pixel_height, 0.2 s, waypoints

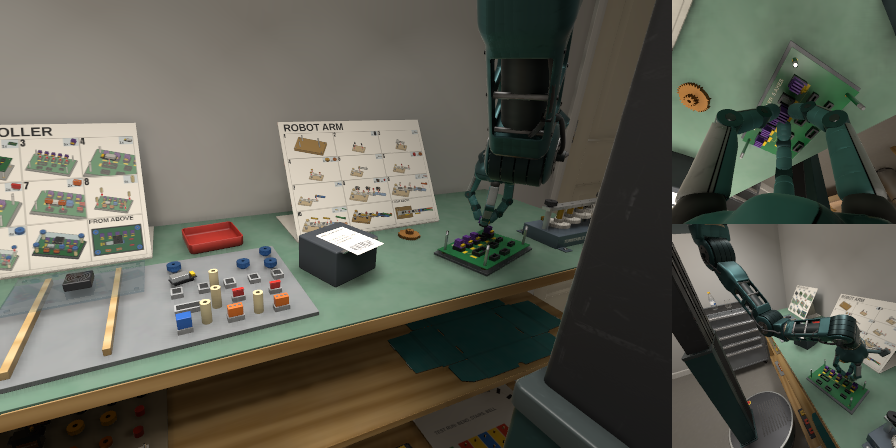R 359 290 819, -5 100 5, 65 7 -76, 13, tips 0 -15 152, 13 7 152, -13 7 152. Base. Camera 365, 1 36 93, 100 -3 0

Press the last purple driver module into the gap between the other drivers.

R483223057500500500487t500506497i490494495m510494495 B500500500
